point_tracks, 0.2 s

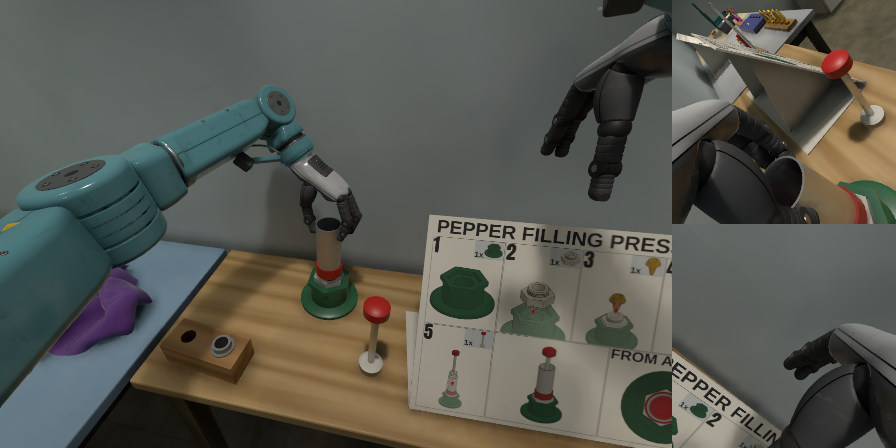R 258 -65 322, 0 83 56, 23 -54 81, 96, tips 15 -12 123, 21 106 124, 4 106 125. L -14 10 549, 1 83 55, -93 -19 31, 40, tips 16 -19 124, 22 -74 125, 4 -74 125. Base. Camera 498, 0 -83 -56
0: (635.4, 31.2, 0.256)
1: (599.6, 186.8, 0.275)
2: (553.3, 145.3, 0.369)
3: (0.015, -0.012, 0.123)
4: (0.021, 0.106, 0.124)
5: (0.004, 0.106, 0.125)
10: (325.1, 167.7, 0.483)
11: (312.4, 225.5, 0.558)
12: (342.5, 231.9, 0.540)
13: (0.016, -0.019, 0.124)
14: (0.022, -0.074, 0.125)
15: (0.004, -0.074, 0.125)
base: (0.000, 0.000, 0.000)

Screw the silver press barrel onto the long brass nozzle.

0: (634.9, 31.3, 0.256)
1: (599.1, 186.9, 0.275)
2: (553.0, 145.4, 0.369)
10: (325.4, 168.6, 0.482)
11: (315.7, 226.6, 0.556)
12: (338.1, 232.1, 0.542)
13: (0.017, -0.045, 0.117)
14: (0.021, -0.057, 0.121)
15: (0.004, -0.064, 0.122)
